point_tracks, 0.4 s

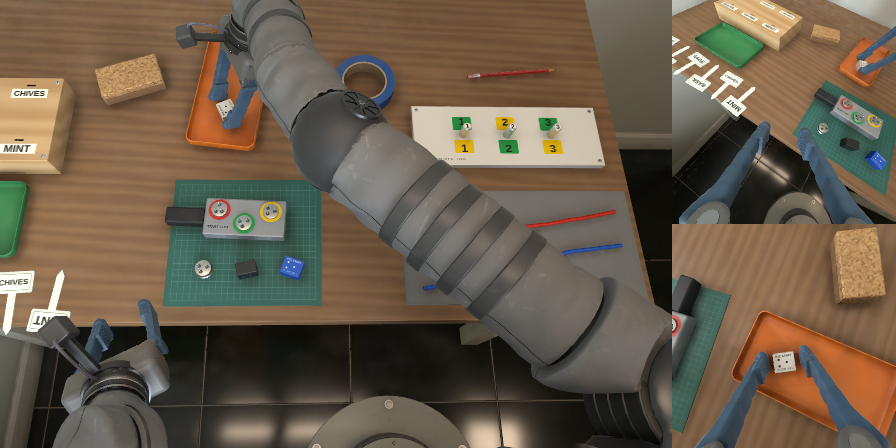R -194 -207 908, -37 47 80, -45 -84 29, 47. L -279 131 682, -31 -29 90, 90 -40 18, 44. Camera 815, 4 -35 -94
0: (240.1, 55.8, 0.812)
1: (232.4, 120.7, 0.898)
2: (217.5, 91.0, 0.918)
10: (118.3, 372.6, 0.573)
11: (147.4, 311.8, 0.687)
12: (100.6, 332.9, 0.676)

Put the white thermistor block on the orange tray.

0: (239.9, 29.9, 0.762)
1: (231.7, 101.3, 0.848)
2: (216.0, 70.3, 0.868)
